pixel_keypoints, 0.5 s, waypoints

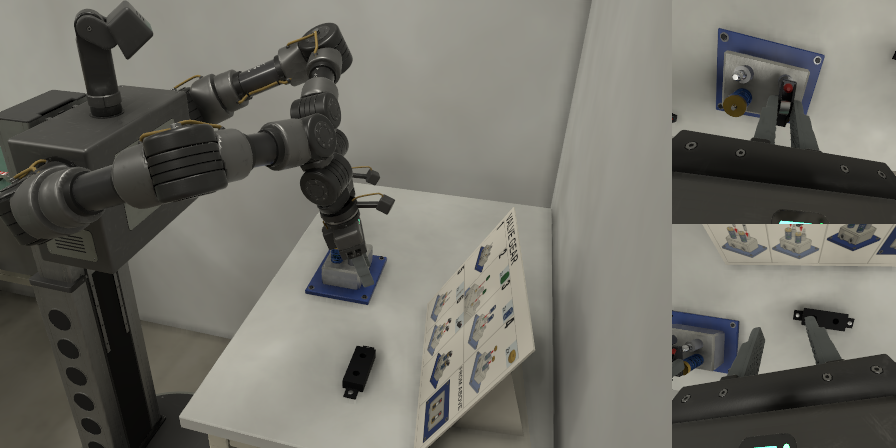R 56 88 1141, 35 80 49, 6 50 -86, 50. L 19 26 1349, 17 88 45, -30 48 -82, 16. Base. Camera 830, 0 -87 -50

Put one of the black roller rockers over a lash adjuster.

R507492500 L498445501504527497510510506
